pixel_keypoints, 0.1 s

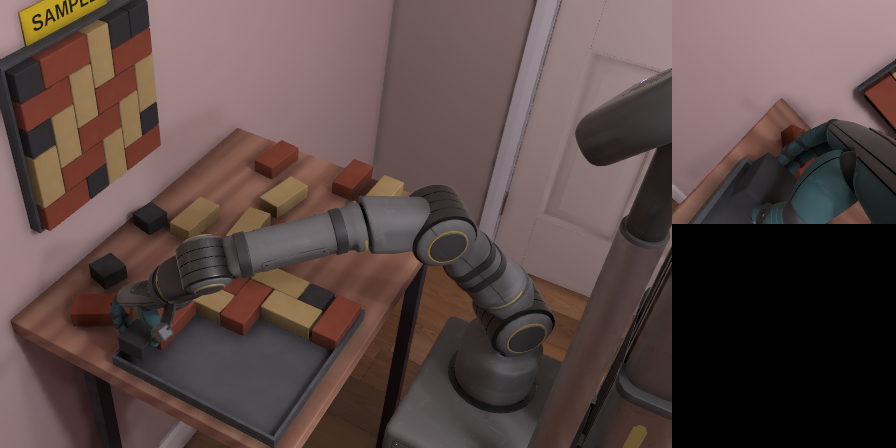R -287 159 1126, -11 75 65, -87 -39 29, 38, tips 12 13 104, 18 64 105, 4 65 105. Base. Camera 940, 7 -75 -66

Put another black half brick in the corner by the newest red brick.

R301589515315683516292664512t502525494i499484497m500492498 B500500500
